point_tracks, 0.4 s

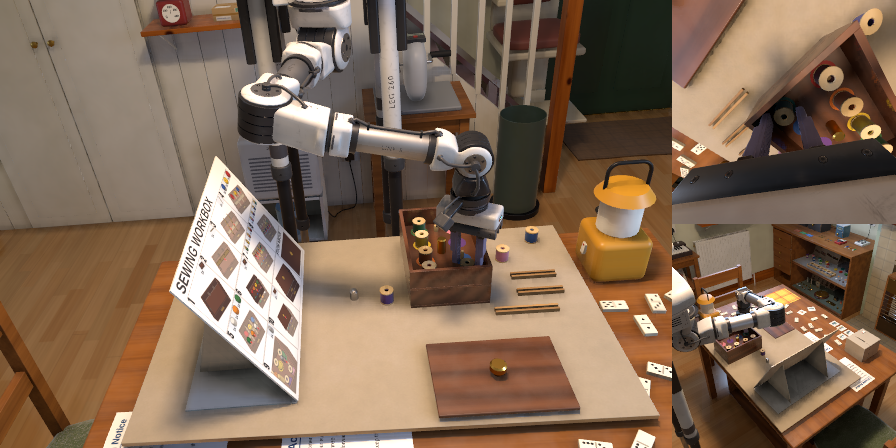R 253 66 1074, 10 82 56, -86 -21 46, 34. Base. Camera 789, -9 -82 -56
0: (468.8, 204.7, 1.006)
1: (480.3, 260.5, 1.061)
2: (453.1, 253.9, 1.086)
base: (0.000, 0.000, 0.000)

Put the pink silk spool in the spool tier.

0: (475.7, 168.8, 0.981)
1: (489.7, 228.6, 1.033)
2: (456.5, 221.4, 1.063)
